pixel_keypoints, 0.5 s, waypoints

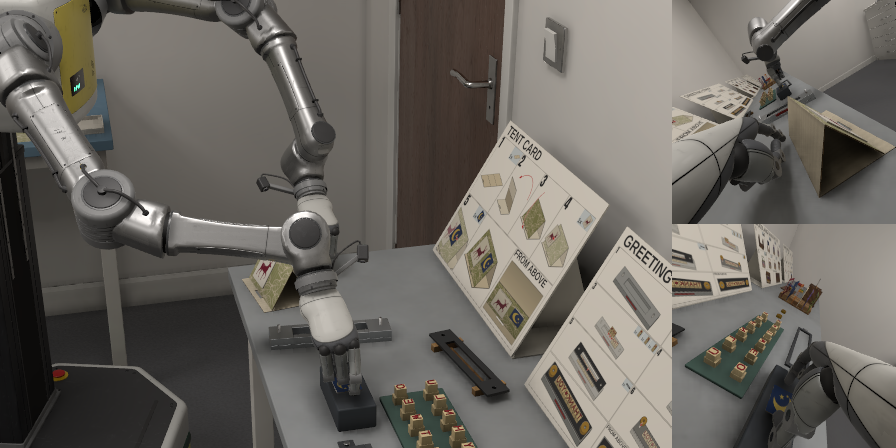R 20 244 1683, 13 90 41, 22 38 -90, 24, tips 15 23 123, 17 80 124, 7 47 75, -11 44 67. L -42 94 2098, 1 98 21, -33 -19 92, 0, tips 27 -85 103, 31 -119 131, 5 -44 70, -11 -41 63. Base. Camera 969, -1 -91 -42

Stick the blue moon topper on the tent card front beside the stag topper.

R502628498508717499516741497t500499500i500499499m500500505r500499504 L476480500t500501500i500500500m500500500r500500500 B500500500
